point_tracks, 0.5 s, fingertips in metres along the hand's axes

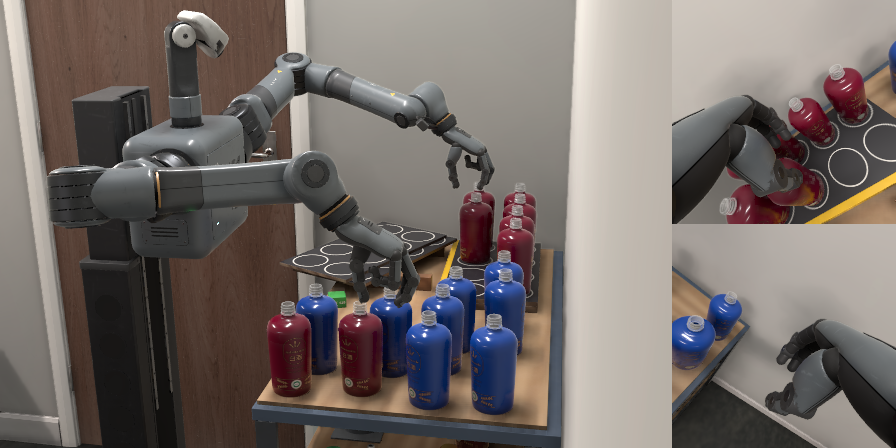R 73 111 1433, 3 96 29, 98 3 -21, 40, tips 17 18 124, 26 75 125, 6 75 124, -13 40 67. L 316 -98 2172, 3 96 29, -97 -4 24, 41, tips 17 -18 124, 26 -75 124, 6 -75 125, -13 -41 64. Base. Camera 803, -3 -96 -29
0: (380.0, 220.4, 1.399)
1: (362.4, 292.5, 1.440)
2: (400.3, 294.4, 1.427)
3 thumb: (0.017, 0.018, 0.124)
4 index: (0.026, 0.075, 0.125)
5 middle: (0.006, 0.075, 0.124)
6 ring: (-0.013, 0.040, 0.067)
10: (468.1, 132.1, 2.137)
11: (454.9, 181.4, 2.179)
12: (480.5, 182.1, 2.164)
13 thumb: (0.017, -0.018, 0.124)
14 index: (0.026, -0.075, 0.124)
15 middle: (0.006, -0.075, 0.125)
16 ring: (-0.013, -0.041, 0.064)
base: (0.000, 0.000, 0.000)

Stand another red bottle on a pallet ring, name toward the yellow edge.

0: (379.9, 220.5, 1.399)
1: (362.4, 292.6, 1.440)
2: (400.2, 294.4, 1.427)
5 middle: (0.006, 0.076, 0.125)
10: (447.9, 143.1, 2.010)
11: (435.2, 194.3, 2.058)
12: (460.3, 196.9, 2.031)
15 middle: (0.006, -0.075, 0.124)
16 ring: (-0.013, -0.041, 0.066)
